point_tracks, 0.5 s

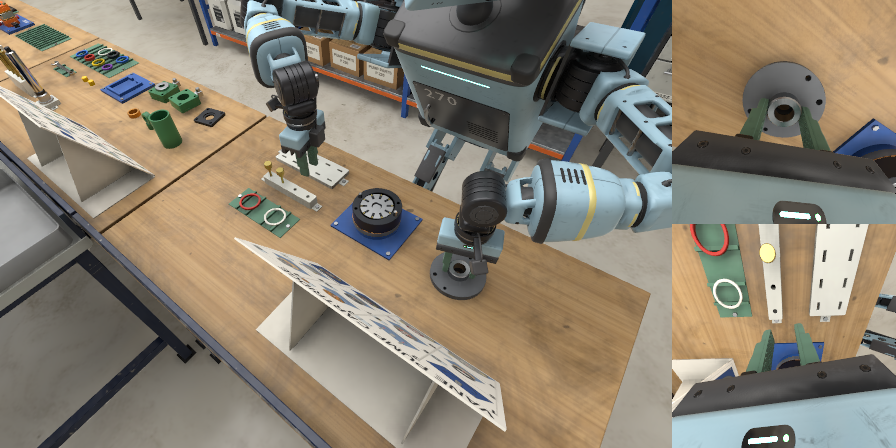R -63 -137 871, 7 63 77, 46 -71 53, 30. L 256 92 771, 7 64 77, -94 -23 27, 43. Base. Camera 1522, -7 -63 -77
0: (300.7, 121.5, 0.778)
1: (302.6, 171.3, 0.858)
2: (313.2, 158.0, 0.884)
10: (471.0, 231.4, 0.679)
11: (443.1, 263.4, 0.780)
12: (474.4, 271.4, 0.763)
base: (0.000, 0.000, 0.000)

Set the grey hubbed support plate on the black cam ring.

0: (267.2, 119.8, 0.820)
1: (270.4, 166.8, 0.901)
2: (284.3, 155.3, 0.924)
10: (470.9, 231.5, 0.679)
11: (445.5, 264.1, 0.778)
12: (471.7, 270.8, 0.764)
